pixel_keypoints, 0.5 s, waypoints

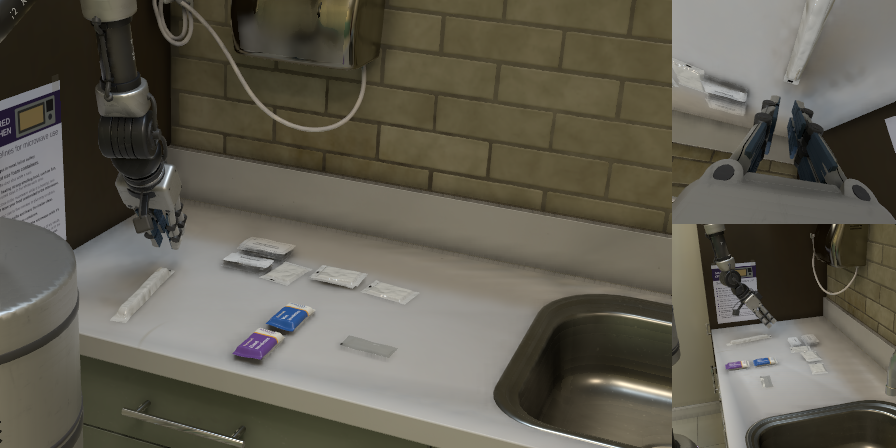R -277 10 1837, 9 55 83, -97 -13 19, 20. Camera 768, 5 -93 -36

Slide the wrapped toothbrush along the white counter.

R315366483362440480301428487
